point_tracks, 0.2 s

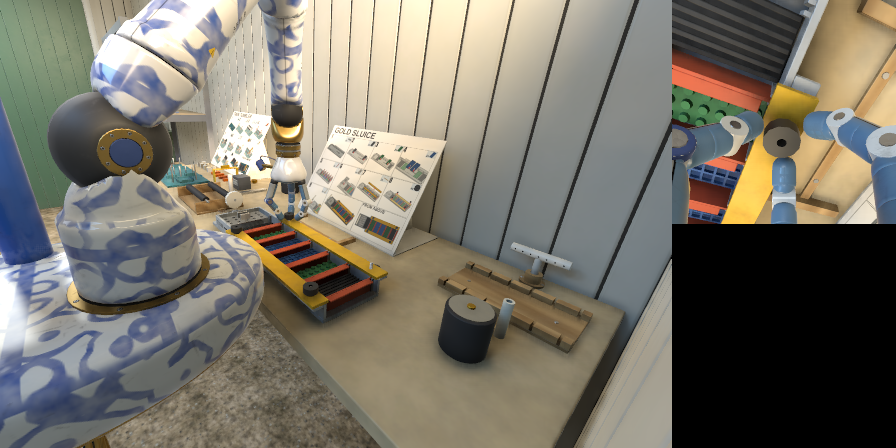R -120 -28 797, -3 92 39, 85 -17 49, 33, tips 0 -25 146, 21 12 146, -21 12 147. Base. Camera 348, 4 -92 -38
0: (287.7, 166.5, 0.750)
1: (279.4, 213.9, 0.784)
2: (298.1, 210.8, 0.809)
3: (0.000, -0.025, 0.146)
4: (0.021, 0.012, 0.146)
5: (-0.021, 0.012, 0.147)
base: (0.000, 0.000, 0.000)

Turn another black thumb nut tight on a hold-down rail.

0: (287.9, 166.6, 0.750)
1: (282.2, 215.3, 0.776)
2: (295.2, 209.6, 0.818)
5: (-0.021, 0.012, 0.146)
